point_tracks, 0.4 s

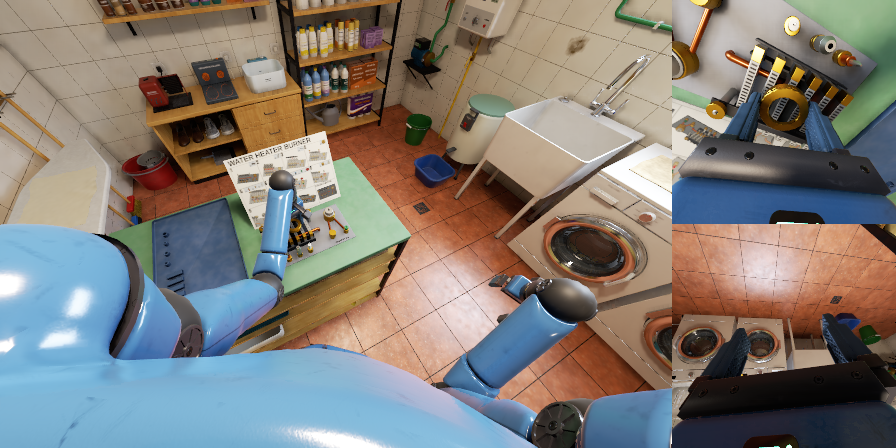R 480 194 608, 30 26 92, -70 -59 40, 94. L -164 2 864, 0 58 82, -74 55 -39, 58. Base. Camera 1687, 0 -57 -82
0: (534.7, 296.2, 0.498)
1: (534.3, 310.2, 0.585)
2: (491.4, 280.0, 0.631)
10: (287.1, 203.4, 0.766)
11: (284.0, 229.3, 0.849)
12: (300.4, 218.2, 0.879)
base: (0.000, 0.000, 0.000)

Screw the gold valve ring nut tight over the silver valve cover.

0: (534.9, 296.2, 0.498)
1: (534.3, 310.2, 0.585)
2: (491.5, 280.0, 0.631)
10: (317.2, 188.1, 0.812)
11: (314.1, 214.2, 0.895)
12: (323.9, 203.3, 0.927)
